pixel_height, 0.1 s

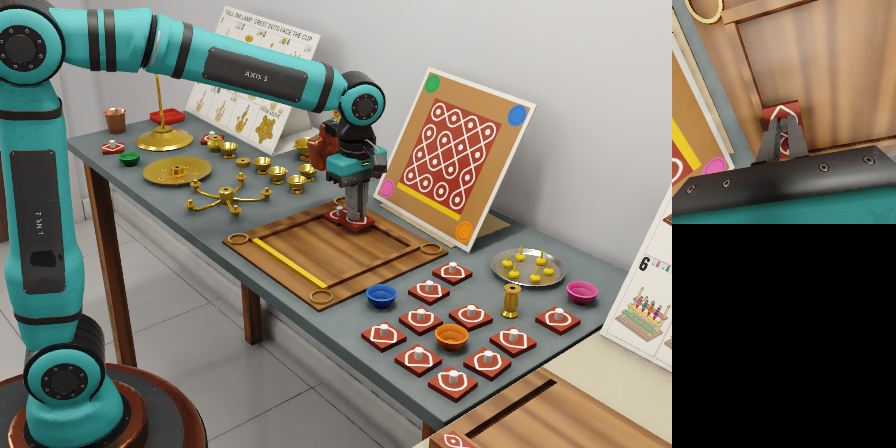R 37 657 1306, 0 100 0, -78 1 -63, 11. Camera 703, 0 46 89, 100 0 0

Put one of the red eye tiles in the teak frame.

R356212041500500500489
